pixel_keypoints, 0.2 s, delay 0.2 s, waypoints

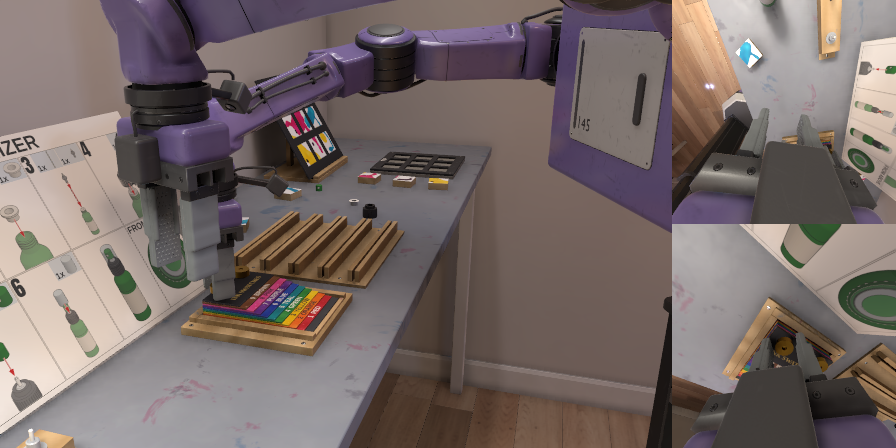R -159 81 879, 1 95 32, -46 -27 85, 34. L -136 29 578, 1 95 32, -77 -20 61, 42. Base. Camera 1273, -1 -95 -32

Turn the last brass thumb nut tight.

R376462499400593514367583486 L336350500 B500500500
